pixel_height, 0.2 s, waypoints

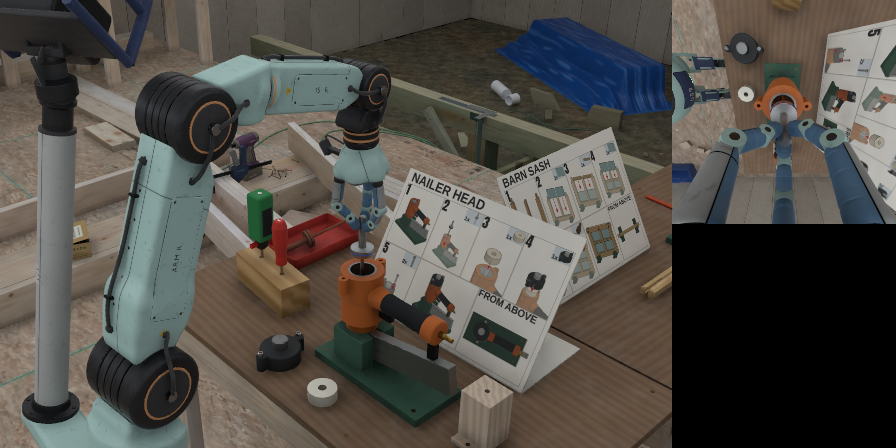R 39 670 1243, 1 100 2, 98 -2 22, 7, tips 0 -10 146, 10 6 147, -11 6 146. Base. Camera 971, 0 48 88, 100 1 0

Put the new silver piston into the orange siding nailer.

R361226291499500501510t500521486i471485477m528486478 B500500500
